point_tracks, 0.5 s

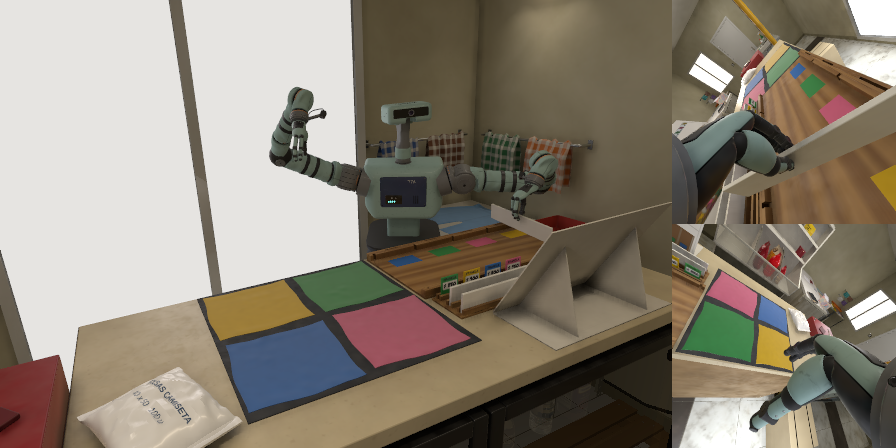R -114 -230 1516, 5 95 31, -15 31 -94, 81, tips 13 -10 103, 18 89 104, 3 90 105. L 628 -27 1561, 0 96 27, 82 -15 55, 3, tips 5 -31 104, 18 -44 105, 4 -49 107. Base. Camera 589, -5 -95 -31
0: (298.3, 117.8, 1.479)
1: (304.2, 152.0, 1.563)
2: (297.6, 157.0, 1.468)
3: (0.013, -0.010, 0.103)
4: (0.018, 0.089, 0.104)
5: (0.003, 0.090, 0.105)
10: (520.7, 180.8, 1.529)
11: (518.8, 214.7, 1.567)
12: (514.8, 215.6, 1.555)
13: (0.005, -0.031, 0.104)
14: (0.018, -0.044, 0.105)
15: (0.004, -0.049, 0.107)
base: (0.000, 0.000, 0.000)

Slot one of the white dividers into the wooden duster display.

0: (298.4, 117.8, 1.479)
1: (304.2, 152.0, 1.563)
2: (297.7, 157.0, 1.468)
10: (520.4, 183.0, 1.538)
11: (517.3, 217.0, 1.572)
12: (514.5, 217.7, 1.559)
13: (0.010, -0.039, 0.102)
14: (0.018, -0.040, 0.103)
15: (0.004, -0.045, 0.105)
